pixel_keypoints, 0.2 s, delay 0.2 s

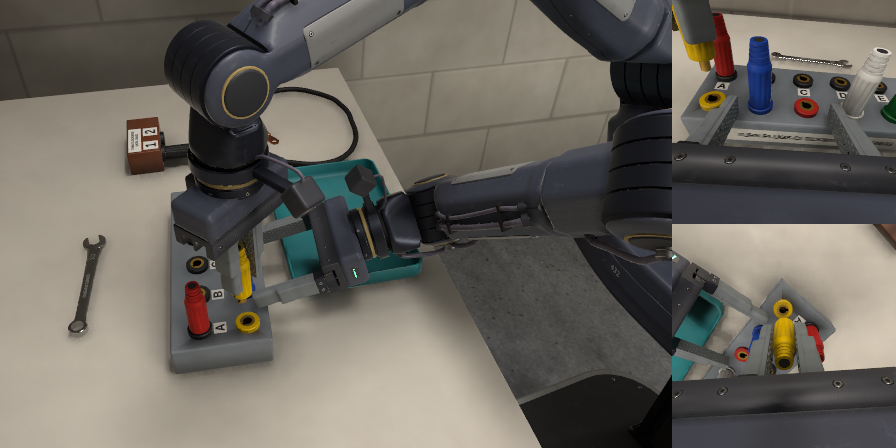R -96 50 638, -2 75 66, -56 54 -64, 21. L -91 50 744, -95 30 3, -18 -65 74, 90. Camera 585, 2 -75 -66

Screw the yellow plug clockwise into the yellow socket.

R400468534416591520404609541 L519521505422524507430619508
